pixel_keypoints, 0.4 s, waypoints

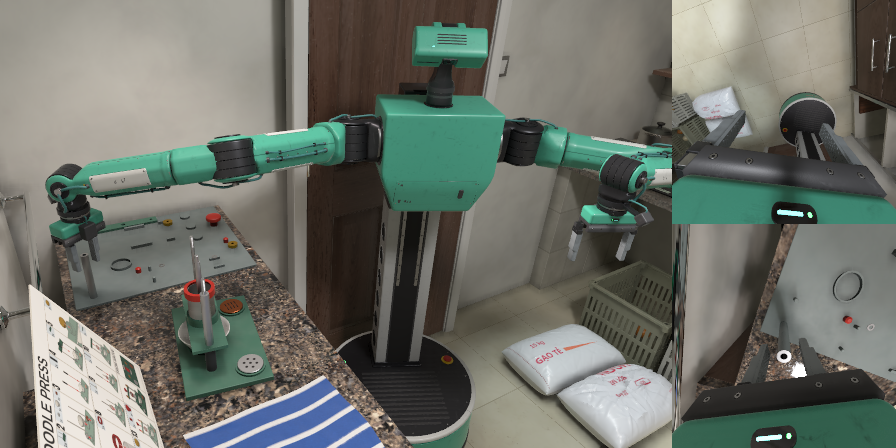R -608 90 1259, -4 88 48, 47 -41 78, 44. L 618 73 1227, -3 88 48, -100 0 -8, 110. Base. Camera 814, 3 -88 -47

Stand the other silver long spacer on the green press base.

R241489500247558512256550489 L772477500731545500784544500 B500500500
